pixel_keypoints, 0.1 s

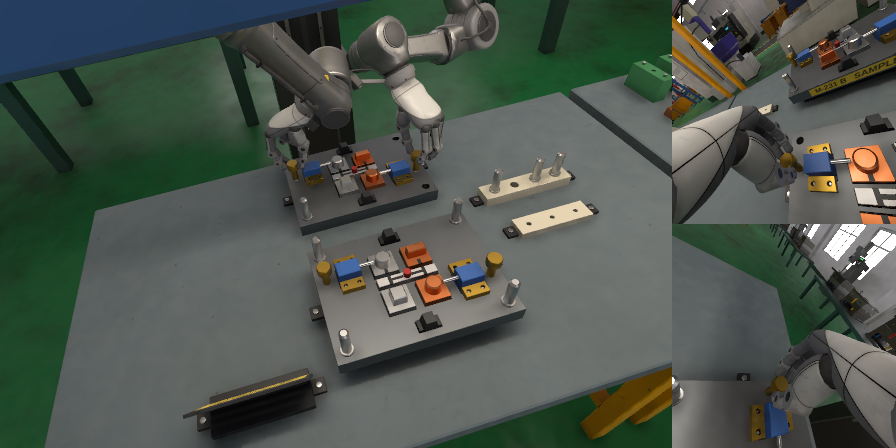R -98 -137 900, 12 66 74, -95 -14 27, 20, tips 15 32 134, 26 68 135, 7 68 135, -11 43 71. L 174 -154 872, 12 66 74, -65 -52 56, 20, tips 16 -32 134, 26 -69 135, 7 -68 135, -11 -44 71. Base. Camera 643, -11 -66 -74

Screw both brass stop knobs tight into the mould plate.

R444338501462408501448406500t500503499i500498499m500497500r500500500 L581319500573387498585397502t500500500i500501500m500502500r500500499 B500500500
